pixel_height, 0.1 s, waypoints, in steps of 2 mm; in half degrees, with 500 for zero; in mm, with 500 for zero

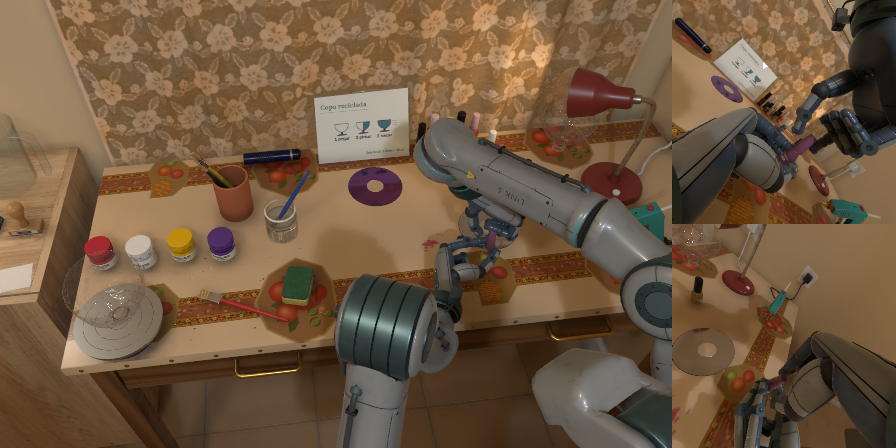R 254 746 618, 0 100 -1, 100 0 -3, 8, tips 15 27 121, 16 63 122, 6 36 85, -9 31 77, -18 32 69. L 254 791 617, 89 2 46, 46 -2 -89, 12, tips 16 -32 122, 24 -58 122, 7 -60 122, -8 -29 64, -17 -31 56. Camera 1654, -1 76 65, 100 2 0

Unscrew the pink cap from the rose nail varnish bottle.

R491230454501500500493t501507498i501496500m500500499r500499498l501500499 L486246432501501500488t502483494i498508498m499510496r500500499l501500501
